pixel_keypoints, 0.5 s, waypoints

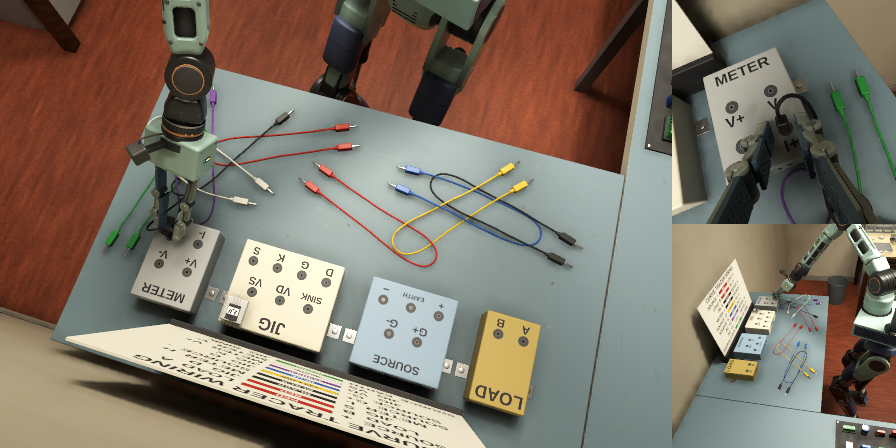R -284 -1 939, -28 78 56, -90 -42 14, 26. Base. Camera 1772, -1 -30 -95

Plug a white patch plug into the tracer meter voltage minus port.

R343379469349477475327460479
